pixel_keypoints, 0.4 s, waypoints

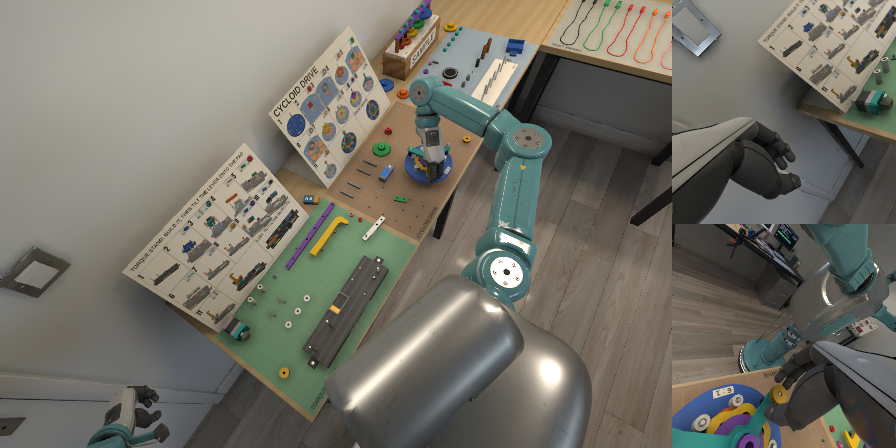R 275 -155 986, 13 47 87, 6 88 -48, 31, tips 15 24 124, 24 69 126, 7 70 126. L -391 392 733, 13 47 87, 63 64 -45, 16, tips 15 -31 125, 24 -63 126, 7 -63 126. Base. Camera 916, -13 -47 -87

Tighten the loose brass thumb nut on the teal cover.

R599376499591411496598426502t500506500i500493500m500493500 L278771500t500501500i500500500m500500500 B500501500
